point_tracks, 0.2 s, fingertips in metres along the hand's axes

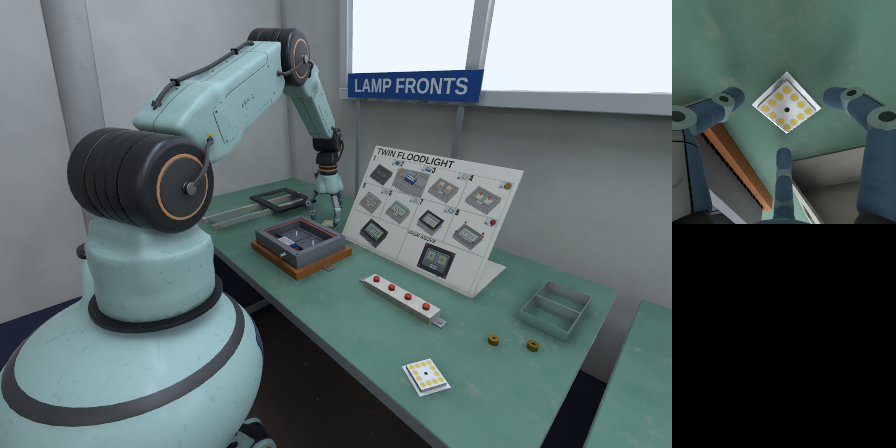R -23 -25 1062, 1 91 42, 100 3 -8, 84, tips 0 -50 146, 43 25 146, -43 25 147. Base. Camera 450, -1 -91 -41
0: (327.3, 180.9, 1.011)
1: (312.6, 215.1, 1.067)
2: (343.5, 215.9, 1.058)
3 thumb: (0.000, -0.050, 0.146)
4 index: (0.043, 0.025, 0.146)
5 middle: (-0.043, 0.025, 0.147)
base: (0.000, 0.000, 0.000)

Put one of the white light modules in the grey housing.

0: (327.1, 181.8, 1.014)
1: (313.3, 214.7, 1.078)
2: (343.0, 217.9, 1.051)
5 middle: (-0.044, 0.025, 0.147)
